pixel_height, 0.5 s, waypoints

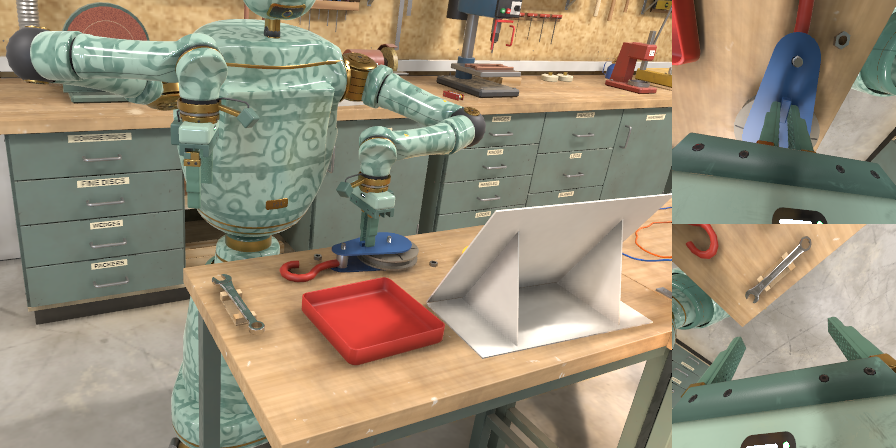R -201 378 985, 1 100 0, 3 0 -100, 110. L 117 562 1230, 0 100 0, -46 0 89, 12. Base. Camera 622, 3 40 92, 100 -8 0

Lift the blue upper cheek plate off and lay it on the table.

R200187244 L368226090500499501488 B500500500
